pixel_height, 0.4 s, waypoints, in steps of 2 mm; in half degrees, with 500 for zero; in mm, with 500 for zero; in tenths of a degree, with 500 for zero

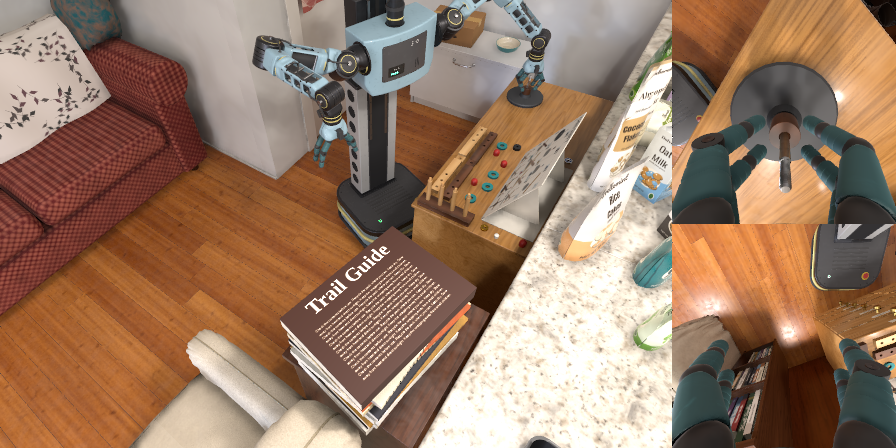R -77 980 1109, 0 100 0, 86 0 51, 112, tips 19 -66 131, 19 66 131, -19 66 131, -19 -66 131. L 776 1222 1758, 1 100 0, 100 -1 2, 38, tips 18 27 131, 19 -27 131, -19 -27 131, -19 27 131. Base. Camera 1972, -6 77 63, 100 8 0

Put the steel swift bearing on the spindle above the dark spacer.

R335152496500500500500 L540064440500500500499t500500500i500500500m500500500r500500500 B500500500
